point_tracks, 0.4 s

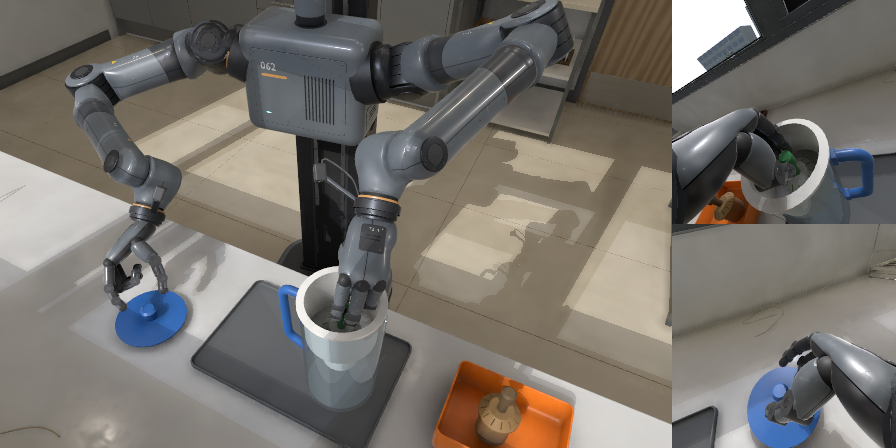R -357 130 889, 38 93 2, -89 37 -26, 37, tips 17 10 123, 27 83 125, 6 44 75, -13 40 67. L 10 119 696, -20 80 56, 6 -56 82, 12, tips 15 -31 123, 25 -60 126, 6 -58 125, -14 -43 56. Camera 765, 0 -73 -68
0: (115.3, 233.3, 0.886)
1: (156.1, 287.4, 0.897)
2: (125.2, 300.1, 0.881)
3: (0.017, 0.010, 0.123)
4: (0.027, 0.083, 0.125)
5: (0.006, 0.044, 0.075)
6: (-0.013, 0.040, 0.067)
10: (361.0, 240.7, 0.629)
11: (342.5, 298.4, 0.709)
12: (341.4, 313.9, 0.683)
13: (0.015, -0.031, 0.123)
14: (0.025, -0.060, 0.126)
15: (0.006, -0.058, 0.125)
16: (-0.014, -0.043, 0.056)

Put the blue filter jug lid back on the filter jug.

0: (117.0, 236.7, 0.891)
1: (155.5, 291.3, 0.900)
2: (129.0, 302.2, 0.887)
3: (0.017, 0.016, 0.123)
4: (0.026, 0.078, 0.125)
10: (361.1, 242.2, 0.630)
11: (342.4, 302.4, 0.706)
12: (341.7, 312.2, 0.689)
13: (0.022, -0.062, 0.109)
14: (0.023, -0.040, 0.118)
15: (0.006, -0.042, 0.116)
